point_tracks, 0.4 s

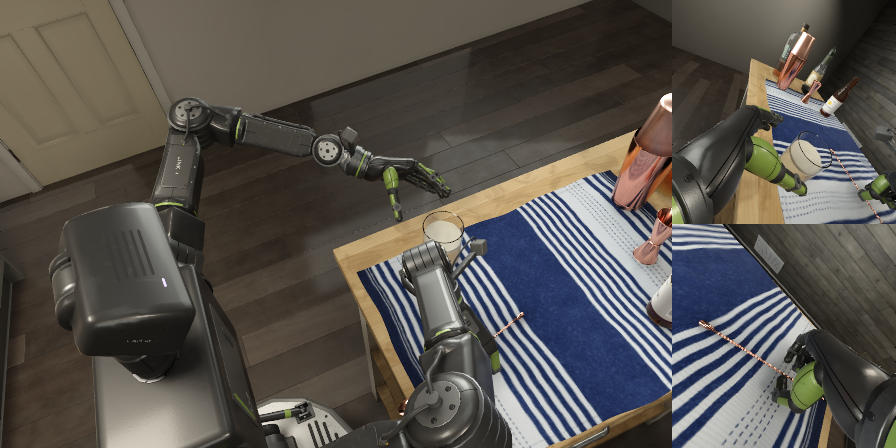R 240 238 841, 13 61 78, 58 59 -56, 11, tips 17 28 106, 18 66 108, 6 44 74, -10 40 66, -22 39 60. L 175 -42 954, 50 84 -19, -86 46 -22, 96, tips 15 12 123, 21 -106 124, 4 -106 125, -13 -107 122, -28 -104 102. Camera 839, -12 -61 -78
0: (476.5, 325.9, 0.747)
1: (462.7, 349.0, 0.849)
2: (475.7, 362.1, 0.832)
3: (0.017, 0.028, 0.106)
4: (0.018, 0.066, 0.108)
5: (0.006, 0.044, 0.074)
6: (-0.010, 0.040, 0.066)
7: (-0.022, 0.039, 0.060)
10: (390.2, 154.3, 0.977)
11: (397.5, 215.4, 0.942)
12: (444.2, 189.7, 0.967)
13: (0.015, 0.012, 0.123)
14: (0.021, -0.106, 0.124)
15: (0.004, -0.106, 0.125)
16: (-0.013, -0.107, 0.122)
17: (-0.028, -0.104, 0.102)

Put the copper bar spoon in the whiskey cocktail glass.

0: (476.0, 328.5, 0.755)
1: (462.4, 351.1, 0.858)
2: (475.3, 364.1, 0.840)
4: (0.017, 0.066, 0.108)
5: (0.006, 0.043, 0.074)
6: (-0.010, 0.040, 0.065)
7: (-0.021, 0.039, 0.060)
10: (390.3, 154.3, 0.977)
11: (397.5, 215.4, 0.942)
12: (444.2, 189.7, 0.967)
